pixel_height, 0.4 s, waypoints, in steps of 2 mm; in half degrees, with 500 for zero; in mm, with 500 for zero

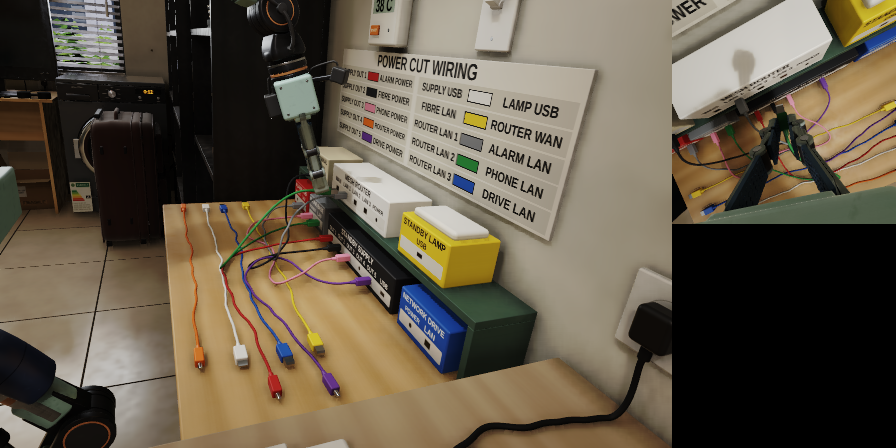R -13 222 786, 32 95 4, 16 -1 -99, 15. Camera 1129, 3 36 93, 100 -8 0

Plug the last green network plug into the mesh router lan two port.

R333191439501477499485
